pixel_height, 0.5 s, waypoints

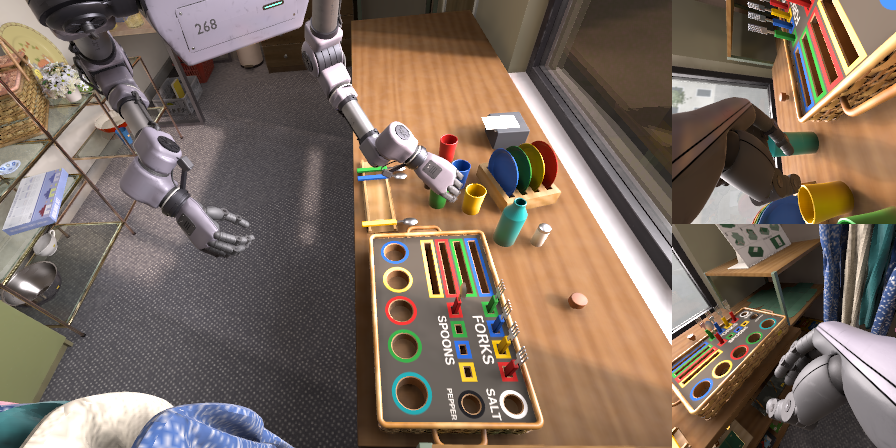R -255 578 476, 65 69 32, 31 14 -94, 26, tips 15 26 125, 22 67 125, 5 67 125, -13 68 122, -33 68 109. L 251 703 678, 60 75 28, -45 3 89, 12, tips 15 -27 124, 22 -65 126, 5 -44 74, -11 -40 66, -27 -38 59. Base. Camera 851, -7 77 64, 100 9 0

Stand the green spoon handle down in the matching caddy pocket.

R244231273500500500499t500500500i500500500m500500500r500500500l500500500 L450190149500500500501t500500500i500500500m500500500r500500500l500500500 B418563459
